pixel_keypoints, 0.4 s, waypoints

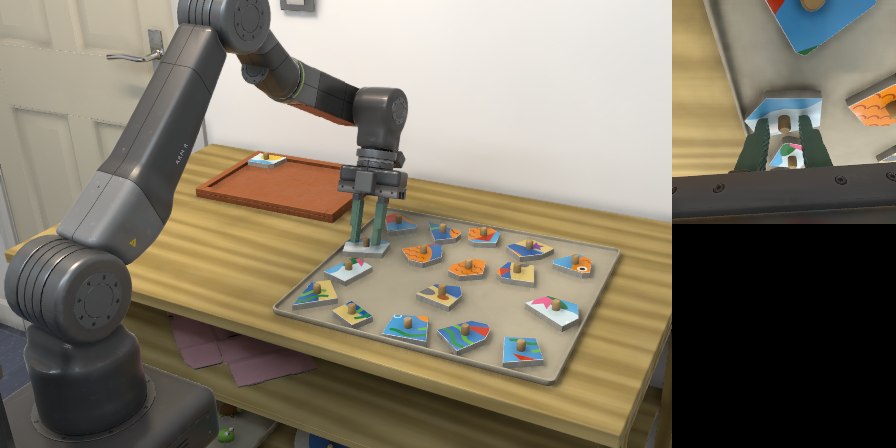R 52 23 1444, -12 99 5, 91 13 -39, 28. Base. Camera 683, -5 -90 -44

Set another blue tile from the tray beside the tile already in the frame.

R537417500522518497536521503 B500500500
